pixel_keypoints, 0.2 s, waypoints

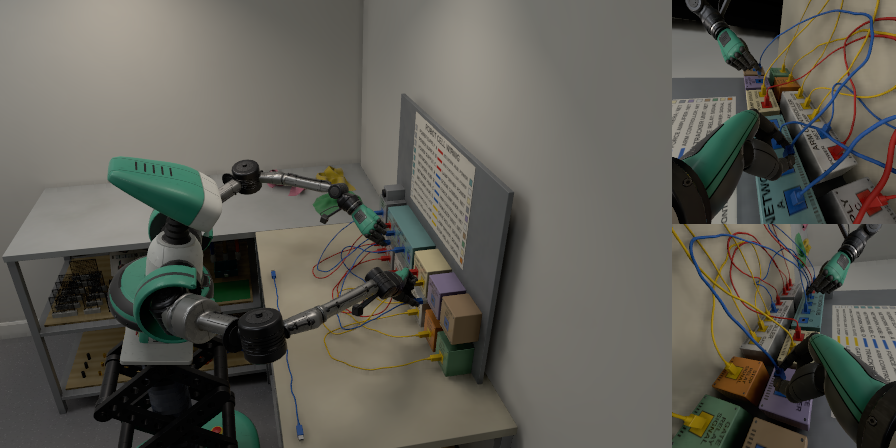R 216 212 1524, 70 55 45, -18 -48 86, 3, tips 16 35 124, 16 61 125, 7 45 64, -10 42 57, -22 42 51. L 154 57 1805, 70 55 45, -19 -47 86, 4, tips 15 -33 124, 16 -58 126, 6 -45 63, -10 -43 56, -22 -41 51. Base. Camera 1091, -1 -88 -48

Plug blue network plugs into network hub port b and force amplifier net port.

R548580500578615502575610498t501506498i501494498m500500500r500500500l500500501 L521495500545523498547526503t501493498i501507498m500500501r500500501l500500501 B500500500
